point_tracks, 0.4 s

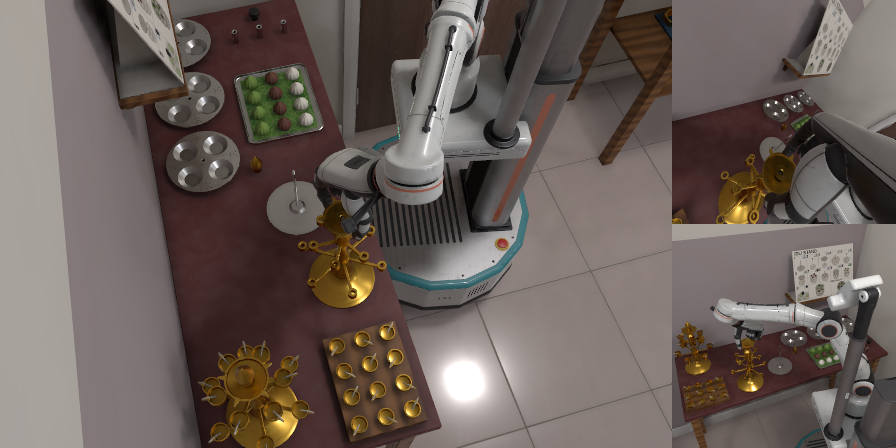R 11 -16 1217, -1 53 85, -64 -66 40, 44, tips 22 20 177, 21 108 178, 9 64 89, -15 60 80, -31 59 72. Base. Camera 1358, 0 -47 -88
0: (342.1, 177.2, 1.116)
1: (351.7, 225.8, 1.204)
2: (330.0, 203.7, 1.230)
3: (0.022, 0.020, 0.177)
4: (0.021, 0.108, 0.178)
5: (0.009, 0.064, 0.089)
6: (-0.015, 0.060, 0.080)
7: (-0.031, 0.059, 0.072)
base: (0.000, 0.000, 0.000)

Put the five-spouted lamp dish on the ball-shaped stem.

0: (342.4, 180.6, 1.127)
1: (349.3, 225.9, 1.219)
2: (332.8, 209.1, 1.239)
3: (0.022, 0.037, 0.175)
4: (0.023, 0.089, 0.175)
7: (-0.030, 0.059, 0.073)
